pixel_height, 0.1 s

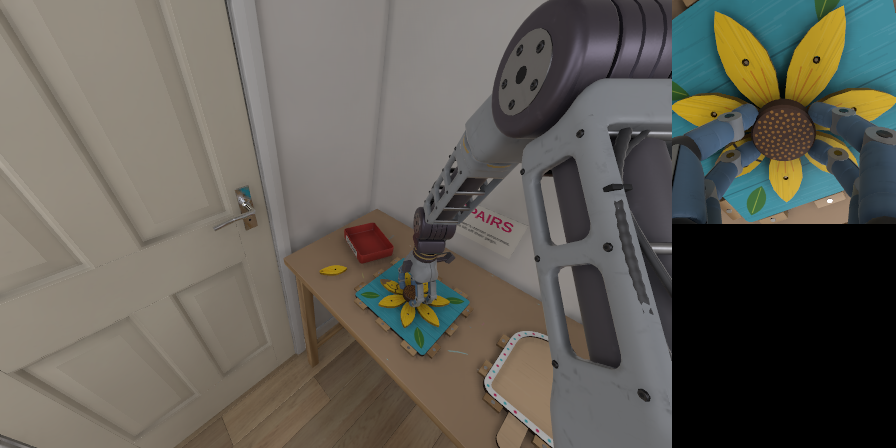R 225 598 462, 0 100 0, 24 0 -97, 41, tips 19 -29 146, 18 28 146, -18 29 147, -18 -29 147. Head 15 37. Camera 634, 0 60 80, 100 0 0

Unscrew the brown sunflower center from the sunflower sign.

R413291036500459500481t500527489i500462483m500462483r500539482
